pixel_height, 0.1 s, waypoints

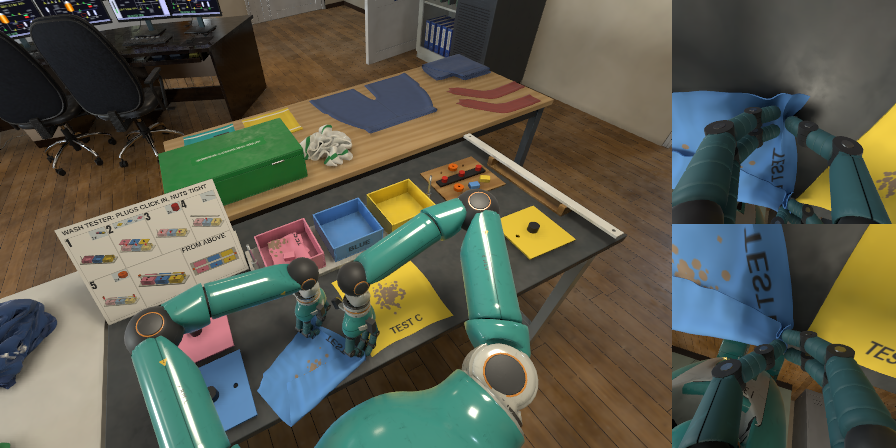R -7 818 364, 3 97 -23, 68 15 72, 0, tips 0 -7 144, 12 6 145, -12 7 146. L -126 835 444, 0 100 0, 64 0 77, 4, tips 0 10 142, 12 -12 144, -12 -11 144. Base. Camera 850, -6 71 70, 100 9 0

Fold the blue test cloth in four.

R361349031501500500500t500505497i500495498m500494498 L315325013500501500496t500497500i500503500m500505500 B500500500
